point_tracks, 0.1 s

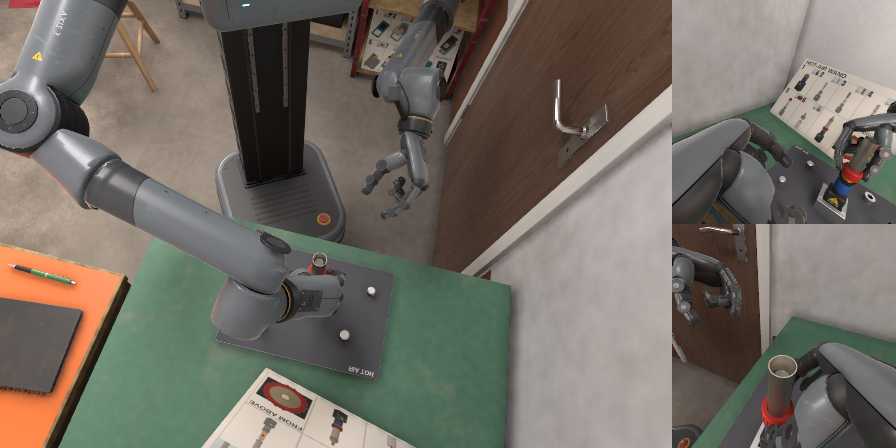R -34 93 770, -10 -10 99, 97 20 12, 18, tips 15 23 123, 26 69 125, 6 45 64, -13 42 57. L 81 -43 803, -69 66 30, -59 -75 29, 28, tips 17 -16 123, 26 -76 125, 6 -44 74, -13 -40 66. Camera 864, 10 -42 -90
0: (320.5, 292.5, 0.651)
1: (305.7, 273.3, 0.768)
2: (326.4, 277.2, 0.772)
3: (0.015, 0.023, 0.123)
4: (0.026, 0.069, 0.125)
5: (0.006, 0.045, 0.064)
6: (-0.013, 0.042, 0.057)
10: (427.4, 154.4, 0.768)
11: (370.8, 190.3, 0.810)
12: (386.7, 209.3, 0.796)
13: (0.017, -0.016, 0.123)
14: (0.026, -0.076, 0.125)
15: (0.006, -0.044, 0.074)
16: (-0.013, -0.040, 0.066)

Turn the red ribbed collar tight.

0: (302.7, 288.5, 0.652)
1: (309.1, 271.3, 0.772)
2: (320.0, 278.1, 0.770)
3: (0.019, 0.037, 0.120)
4: (0.025, 0.056, 0.121)
5: (0.006, 0.045, 0.063)
6: (-0.013, 0.043, 0.056)
10: (427.6, 154.3, 0.768)
11: (371.0, 190.3, 0.810)
12: (386.9, 209.2, 0.797)
14: (0.026, -0.077, 0.125)
